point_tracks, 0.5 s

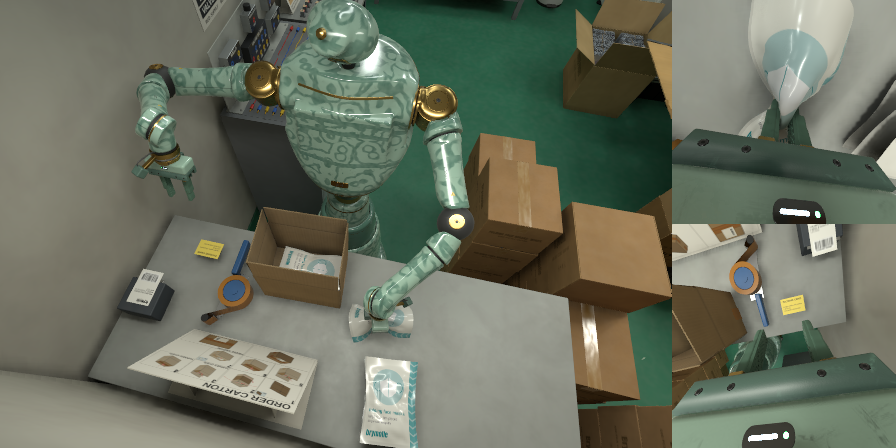R -435 -85 964, -4 69 72, -97 -19 13, 50. L 137 312 1110, 8 48 87, 1 87 -49, 12. Base. Camera 1148, -2 -49 -87
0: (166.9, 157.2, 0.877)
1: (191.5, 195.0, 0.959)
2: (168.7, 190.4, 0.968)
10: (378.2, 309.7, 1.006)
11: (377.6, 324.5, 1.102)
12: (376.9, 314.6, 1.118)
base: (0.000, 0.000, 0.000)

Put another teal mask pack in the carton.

10: (380.0, 304.6, 0.961)
11: (379.2, 319.5, 1.059)
12: (378.6, 311.0, 1.072)
